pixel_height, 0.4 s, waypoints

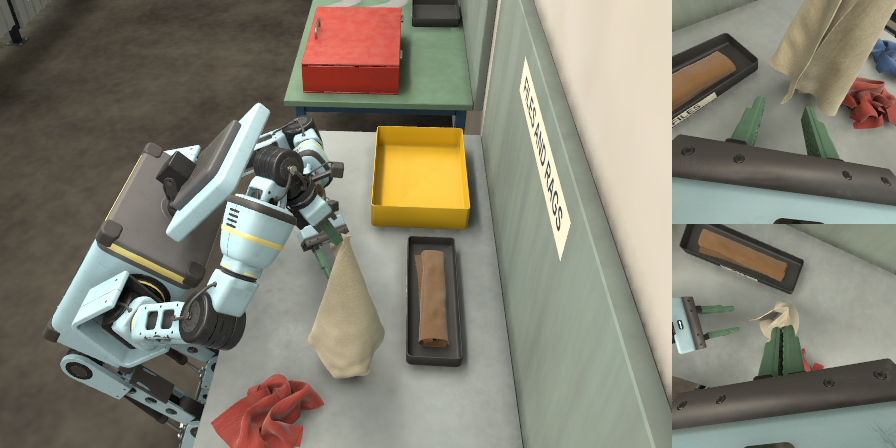R -25 889 988, 47 88 4, 44 -19 -87, 2. L -21 1103 1111, 39 57 -73, -88 -1 -48, 44. Base. Camera 1276, -2 65 76, 100 3 0

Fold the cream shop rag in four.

R334236387500500500498 L333269179500487500500
